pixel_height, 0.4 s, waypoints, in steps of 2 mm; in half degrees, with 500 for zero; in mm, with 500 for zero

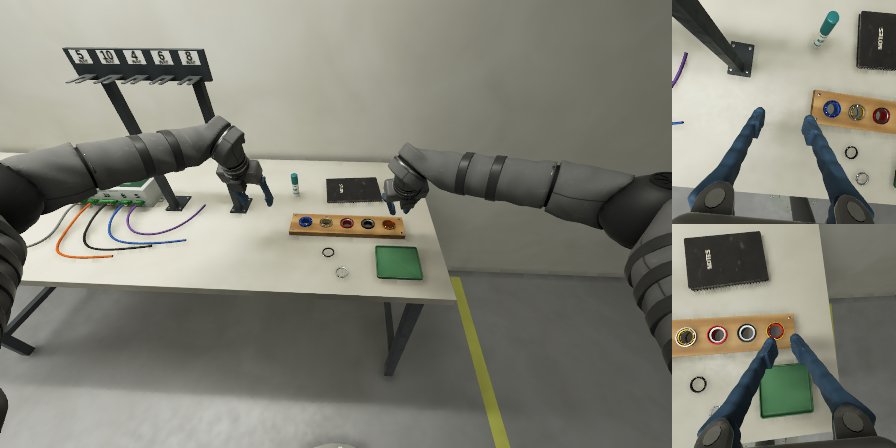R 185 498 593, 12 86 50, 99 -15 1, 21. L -235 487 619, 3 93 38, 100 0 -7, 60. Camera 1431, 0 69 73, 100 0 0

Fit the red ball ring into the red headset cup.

R393214431514497496500 L256198472
